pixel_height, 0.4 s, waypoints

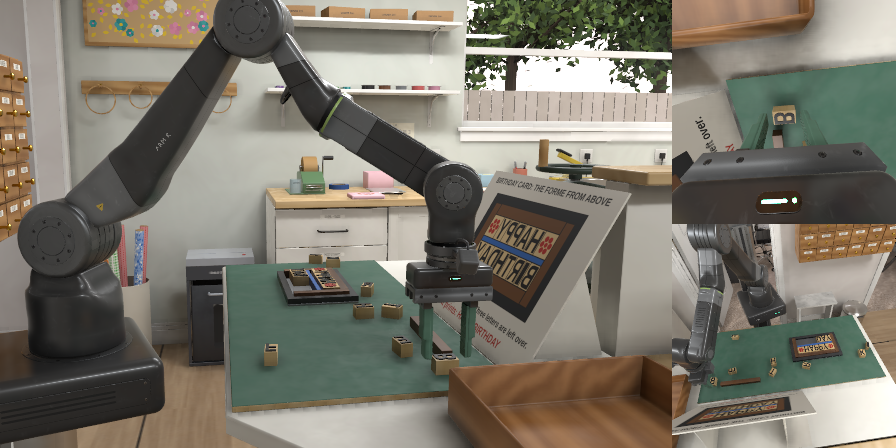R 157 310 844, 0 100 0, -99 0 -16, 46. Camera 355, 0 16 99, 100 0 0

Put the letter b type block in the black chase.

R445351040501500499481
